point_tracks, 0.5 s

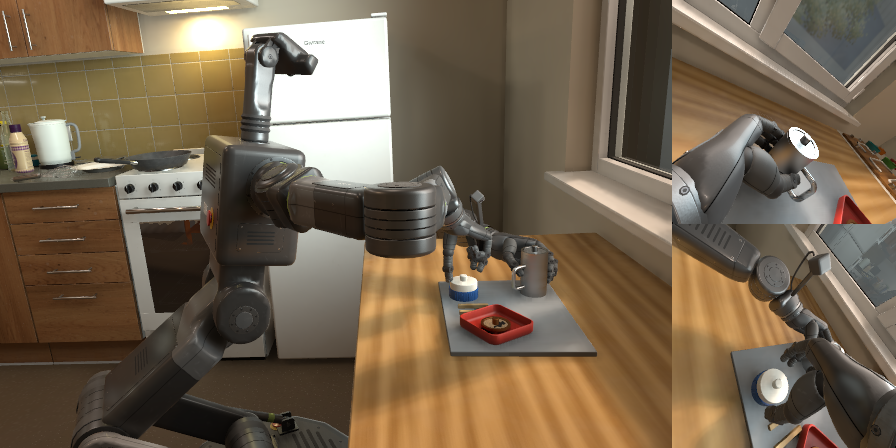R 269 98 1094, 7 96 27, 80 -21 56, 72, tips 15 3 125, 24 90 126, 6 90 126, -10 40 65, -21 39 59. L 418 97 1086, 1 55 -84, -100 7 3, 44, tips 16 -16 124, 22 -74 125, 4 -75 125, -12 -75 121, -28 -70 110. Base. Camera 474, -7 -96 -27
0: (462.3, 214.3, 1.063)
1: (447.6, 274.9, 1.069)
2: (476.4, 263.6, 1.120)
3: (0.015, 0.003, 0.125)
4: (0.024, 0.090, 0.126)
5: (0.006, 0.090, 0.126)
6: (-0.010, 0.040, 0.065)
7: (-0.021, 0.039, 0.059)
10: (516.5, 236.8, 1.187)
11: (518.6, 270.4, 1.087)
12: (549.4, 268.4, 1.085)
13: (0.016, -0.016, 0.124)
14: (0.022, -0.074, 0.125)
15: (0.004, -0.075, 0.125)
16: (-0.012, -0.075, 0.121)
17: (-0.028, -0.070, 0.110)
base: (0.000, 0.000, 0.000)

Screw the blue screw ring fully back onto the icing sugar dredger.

0: (462.4, 233.1, 1.072)
1: (447.8, 293.0, 1.078)
2: (476.3, 281.1, 1.129)
3: (0.015, 0.004, 0.125)
10: (516.5, 238.2, 1.188)
11: (522.0, 271.7, 1.089)
12: (545.6, 270.4, 1.087)
13: (0.019, -0.063, 0.107)
14: (0.020, -0.046, 0.116)
15: (0.005, -0.059, 0.120)
16: (-0.013, -0.068, 0.120)
17: (-0.027, -0.070, 0.110)
